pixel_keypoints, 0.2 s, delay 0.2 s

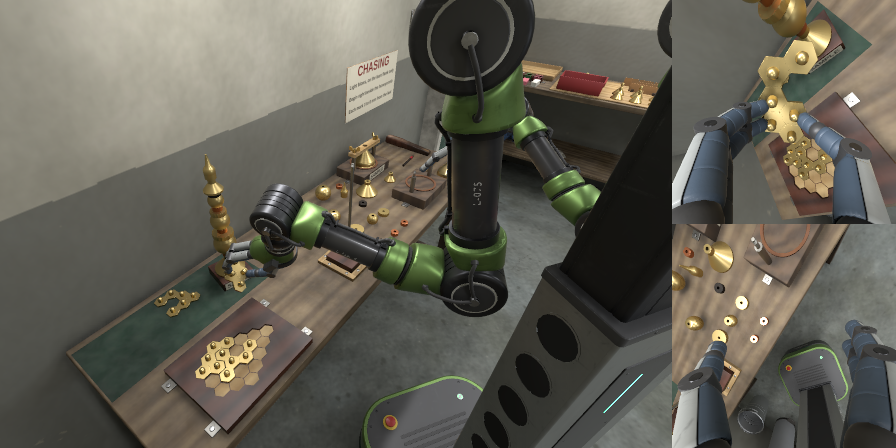R 328 -152 1059, -18 57 80, 98 15 12, 126, tips 0 -75 146, 12 74 147, -12 74 147. L -204 98 792, -69 38 61, 72 46 53, 31, tips 0 23 146, 12 -25 148, -12 -25 148. Base. Camera 736, 2 -79 -61

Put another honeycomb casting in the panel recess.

R630374500 L433569434409610431395618424t500482494i500513497m500514497 B500500500
